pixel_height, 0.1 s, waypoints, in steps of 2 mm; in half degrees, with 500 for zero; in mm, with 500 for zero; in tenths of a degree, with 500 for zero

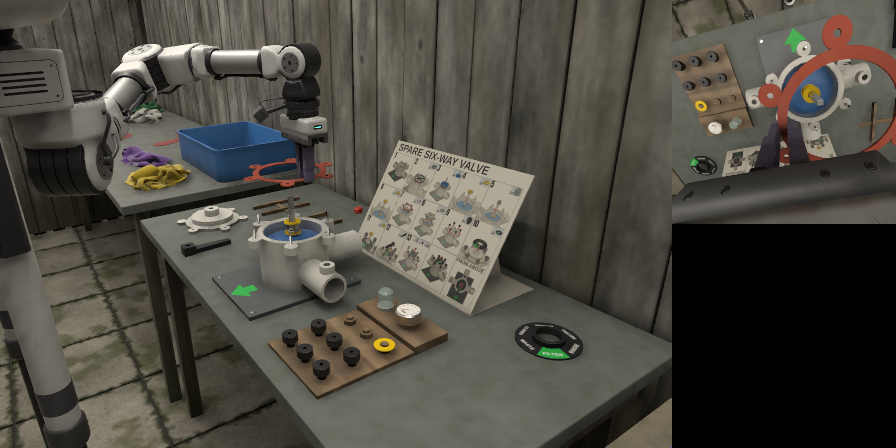R -71 286 1010, 0 100 0, -54 0 84, 12. Base. Camera 1310, -1 37 93, 100 3 0

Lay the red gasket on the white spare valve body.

R306205480500500500488 B500500500
